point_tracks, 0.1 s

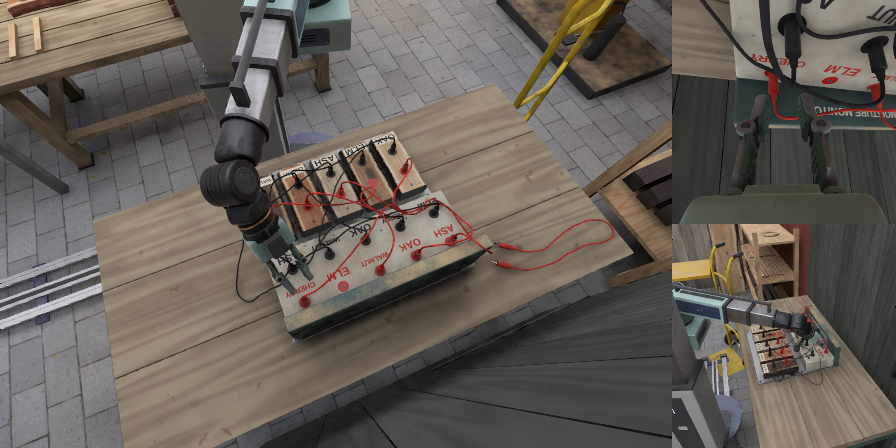R -75 106 665, 41 75 52, 76 -59 26, 30. Base. Camera 1606, -1 -41 -91
0: (264.5, 232.4, 0.602)
1: (286.2, 286.0, 0.658)
2: (306.5, 269.7, 0.671)
base: (0.000, 0.000, 0.000)

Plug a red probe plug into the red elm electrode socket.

0: (284.2, 214.3, 0.545)
1: (302.4, 267.4, 0.620)
2: (322.2, 249.0, 0.634)
